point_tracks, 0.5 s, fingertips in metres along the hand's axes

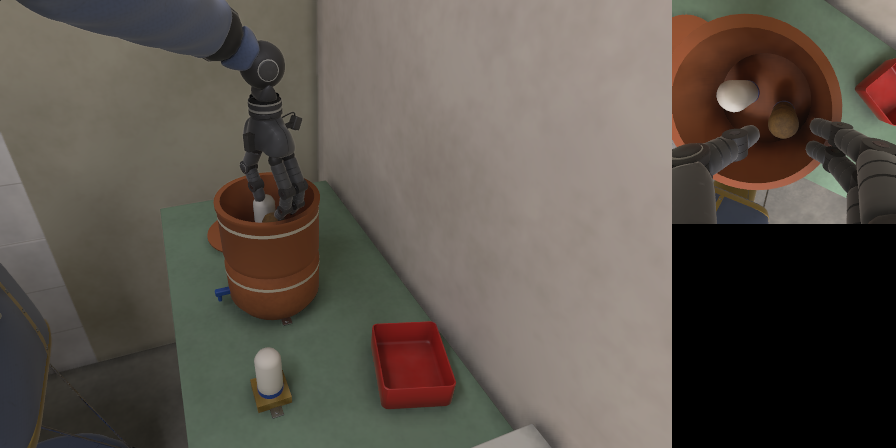R -127 -48 912, -1 83 56, 73 39 -56, 59, tips 0 -41 176, 15 41 178, -15 39 178. Base. Camera 761, 1 -83 -56
0: (267.1, 143.4, 0.845)
1: (258.9, 192.1, 0.934)
2: (284.5, 206.3, 0.890)
3 thumb: (0.000, -0.041, 0.176)
4 index: (0.015, 0.041, 0.178)
5 middle: (-0.015, 0.039, 0.178)
base: (0.000, 0.000, 0.000)

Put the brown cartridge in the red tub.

0: (264.7, 132.8, 0.848)
1: (267.4, 184.2, 0.938)
2: (274.3, 199.5, 0.873)
3 thumb: (0.000, -0.040, 0.176)
4 index: (0.015, 0.039, 0.178)
